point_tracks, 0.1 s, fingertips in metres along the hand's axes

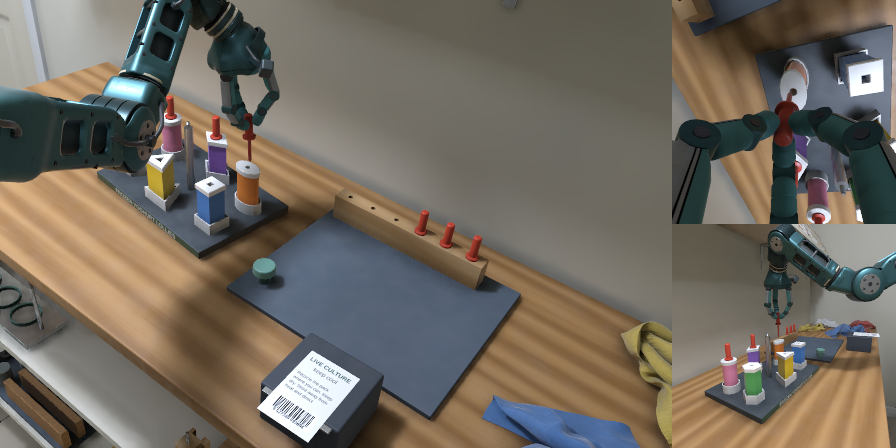R -148 -178 1040, 4 78 62, -100 8 -4, 9, tips 0 -13 152, 11 7 152, -10 6 152. Base. Camera 711, 10 -79 -61
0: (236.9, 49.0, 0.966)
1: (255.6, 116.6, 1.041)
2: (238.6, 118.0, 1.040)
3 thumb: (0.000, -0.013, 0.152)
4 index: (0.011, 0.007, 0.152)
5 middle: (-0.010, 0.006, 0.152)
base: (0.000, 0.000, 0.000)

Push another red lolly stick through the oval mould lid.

0: (240.3, 51.5, 0.970)
1: (253.5, 119.4, 1.044)
2: (241.6, 119.9, 1.043)
3 thumb: (0.000, -0.004, 0.147)
4 index: (-0.003, -0.001, 0.144)
5 middle: (0.004, -0.001, 0.144)
